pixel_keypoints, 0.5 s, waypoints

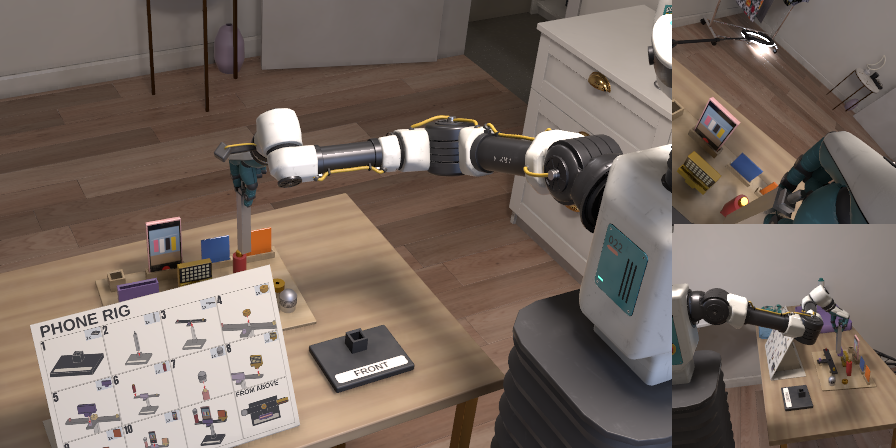R -177 -54 1959, -6 82 58, -51 -52 69, 6, tips 16 31 124, 16 59 125, 6 45 63, -10 43 56, -22 41 51. Base. Camera 1373, 5 -81 -58

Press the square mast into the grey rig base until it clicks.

R408377500410461501405453499t505532486i505469484m500499500r500499500l500500500 B354483546
